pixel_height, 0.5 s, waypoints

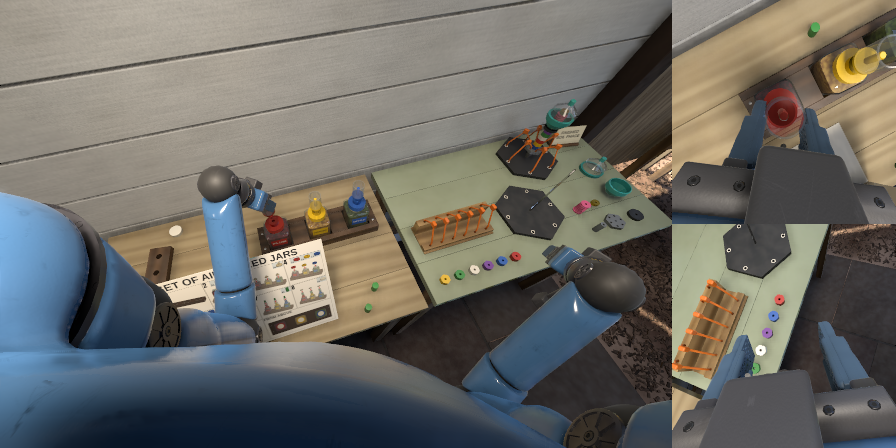R 515 571 235, 46 74 48, 71 1 -70, 68. L -201 634 437, 15 90 41, 93 0 -36, 36. Base. Camera 887, 0 86 51, 100 0 0

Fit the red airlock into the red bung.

R566262317500500500501 L265204249500501499490 B500500500
